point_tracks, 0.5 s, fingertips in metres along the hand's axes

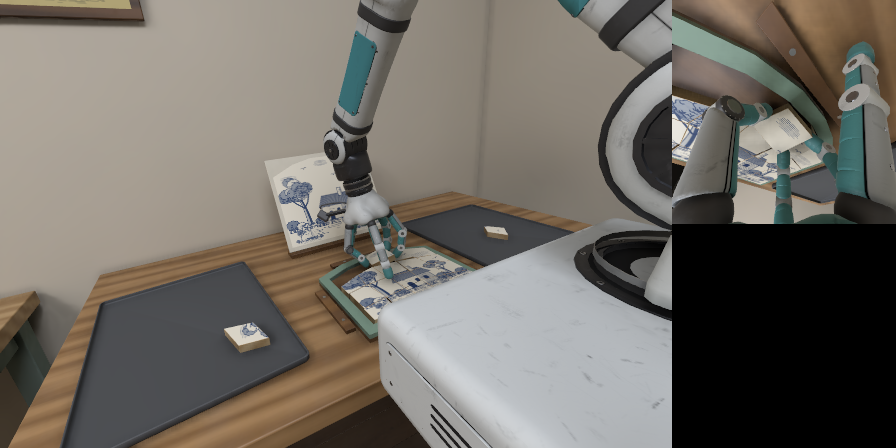R 98 68 696, 32 90 29, 89 -39 25, 55, tips 0 -36 146, 100 -33 140, 21 28 146, -21 28 146, -90 -29 145. Base. Camera 341, -9 -94 -34
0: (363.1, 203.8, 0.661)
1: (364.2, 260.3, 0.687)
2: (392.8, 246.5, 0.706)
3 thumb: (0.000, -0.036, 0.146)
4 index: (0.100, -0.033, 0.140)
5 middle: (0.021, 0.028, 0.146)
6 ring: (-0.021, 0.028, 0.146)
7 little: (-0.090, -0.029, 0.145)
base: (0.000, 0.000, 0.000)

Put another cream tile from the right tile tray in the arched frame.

0: (363.2, 203.9, 0.662)
1: (363.7, 260.6, 0.687)
2: (393.3, 246.4, 0.706)
3 thumb: (0.000, -0.037, 0.147)
4 index: (0.101, -0.033, 0.139)
5 middle: (0.022, 0.030, 0.146)
6 ring: (-0.021, 0.029, 0.146)
